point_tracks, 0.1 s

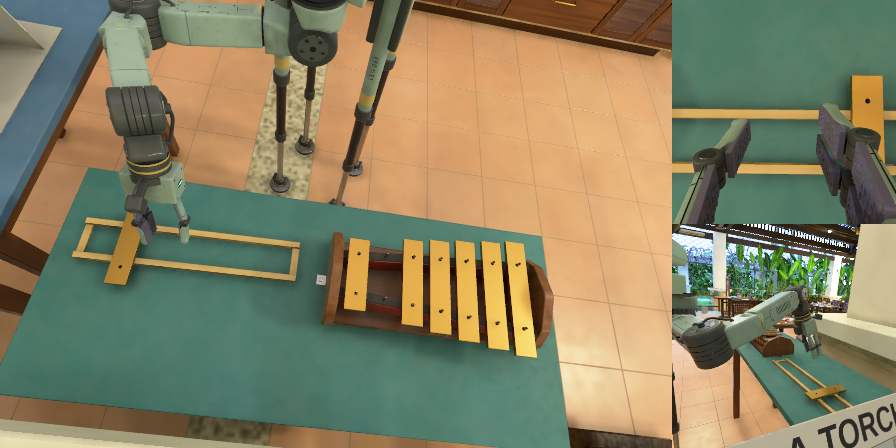R -322 15 702, -14 73 67, -99 -11 -8, 54. Base. Camera 1592, 13 -40 -91
0: (153.1, 179.7, 0.621)
1: (185.0, 233.0, 0.705)
2: (145.1, 228.7, 0.699)
base: (0.000, 0.000, 0.000)

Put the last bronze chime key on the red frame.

0: (121.5, 175.8, 0.624)
1: (156.5, 229.6, 0.707)
2: (116.3, 225.1, 0.700)
